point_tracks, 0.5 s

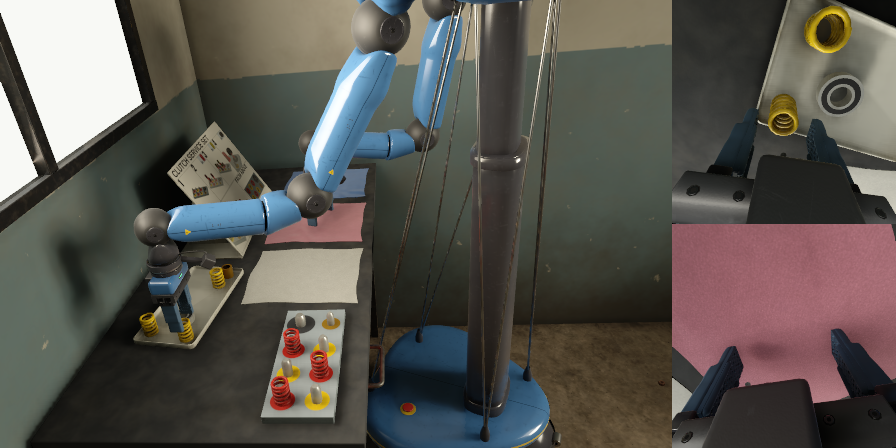R -46 -30 1568, 9 87 48, 44 -46 77, 94. L -334 202 1132, 10 87 47, 8 -48 87, 52. Base. Camera 1545, -9 -87 -48
0: (315.3, 176.1, 1.511)
1: (310.6, 221.7, 1.524)
2: (328.4, 204.6, 1.612)
10: (166.3, 270.1, 1.075)
11: (185.8, 305.9, 1.163)
12: (174.4, 327.2, 1.100)
base: (0.000, 0.000, 0.000)

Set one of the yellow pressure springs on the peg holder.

0: (315.2, 176.2, 1.511)
1: (310.6, 221.7, 1.525)
2: (328.4, 204.6, 1.612)
10: (170.0, 281.7, 1.089)
11: (188.8, 316.3, 1.177)
12: (177.7, 338.0, 1.114)
